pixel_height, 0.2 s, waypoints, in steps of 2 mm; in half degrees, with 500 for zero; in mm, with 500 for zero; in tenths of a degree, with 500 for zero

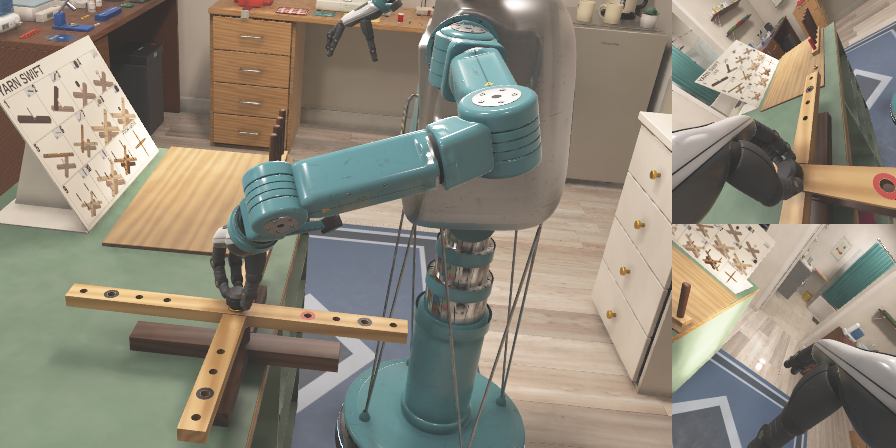R 75 420 1786, 0 100 0, -98 0 19, 96, tips 15 -12 123, 21 106 124, 4 106 125. L -94 534 810, -1 100 0, 59 1 -81, 21, tips 16 -29 124, 25 -64 125, 6 -66 125. Base. Camera 1436, 4 46 89, 100 -8 0

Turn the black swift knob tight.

R351053508500500500500t500500500i500500500 L237294450499559499485t504463483i496520492m499519492 B500500500
